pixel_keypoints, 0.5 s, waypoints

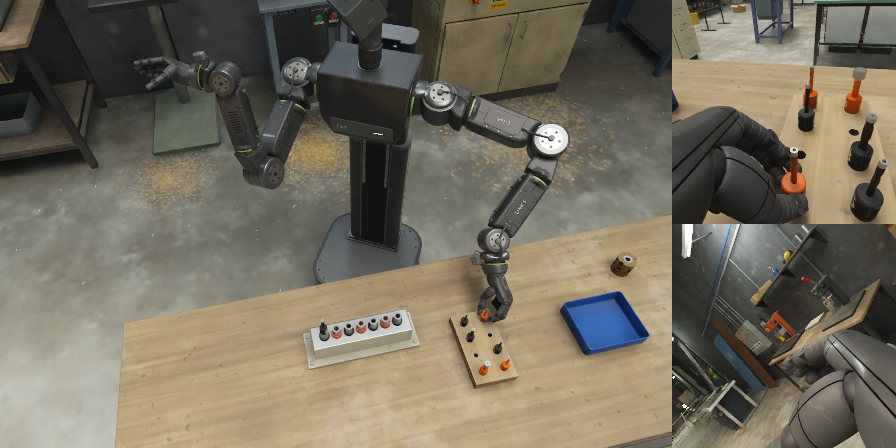R -479 -371 1185, -87 40 -28, -49 -71 51, 81, tips 13 -10 103, 18 89 104, 3 90 105, -11 90 102, -24 88 86. L 397 243 1262, -42 82 38, -68 -57 47, 13, tips 12 -24 104, 20 -50 105, 5 -50 105, -8 -35 49, -18 -34 44. Base. Camera 1209, -4 -61 -79

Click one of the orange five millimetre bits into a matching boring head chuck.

R354256500314294500303261500 L676561447644612448651620452t503485496i499509497m499506498r500499498l500500500 B500500500
